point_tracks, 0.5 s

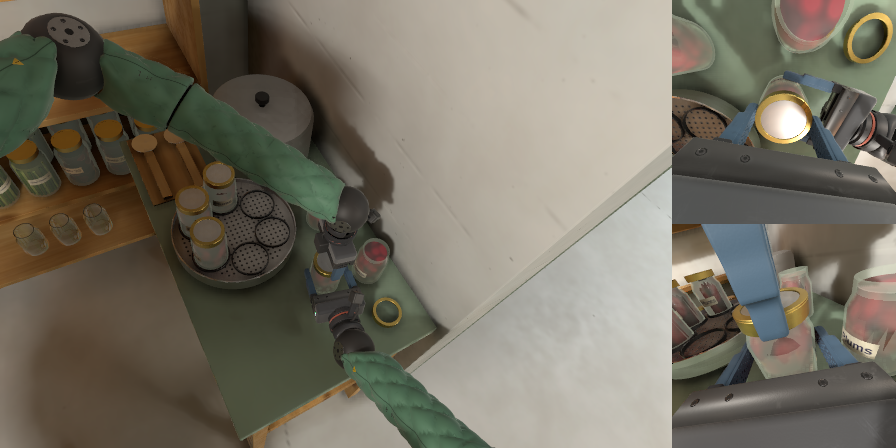R -23 113 1040, -29 -73 61, 95 -15 28, 82. L -13 83 992, -16 53 83, 31 83 -47, 72. Base. Camera 1811, 16 -53 -83
0: (340.4, 313.3, 0.966)
1: (304.8, 274.1, 1.025)
2: (345.5, 266.5, 1.054)
10: (337.6, 232.5, 0.892)
11: (335.4, 277.1, 0.970)
12: (323.3, 242.5, 1.014)
base: (0.000, 0.000, 0.000)

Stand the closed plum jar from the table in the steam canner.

0: (341.5, 313.2, 0.966)
1: (303.4, 274.7, 1.024)
2: (347.5, 266.0, 1.055)
10: (338.8, 227.5, 0.878)
11: (335.1, 271.2, 0.958)
12: (324.6, 239.8, 0.997)
